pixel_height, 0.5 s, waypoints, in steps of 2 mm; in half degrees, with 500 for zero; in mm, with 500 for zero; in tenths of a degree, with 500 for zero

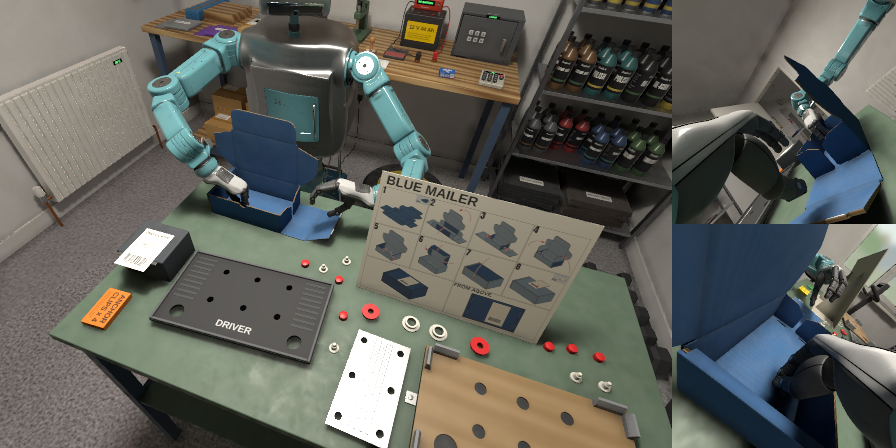R -241 705 768, 4 100 8, 95 -1 -33, 0, tips 14 53 121, 20 48 123, 4 46 122. L 3 631 701, -73 68 -2, 68 73 2, 54, tips 15 -12 124, 21 -81 126, 4 -82 125. Base. Camera 1540, 4 70 71, 100 -6 0

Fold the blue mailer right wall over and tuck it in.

R238208410501500501500t505518490i499489495m500496498 L335207454500495505501t500501500i500500500m500500500 B500500500
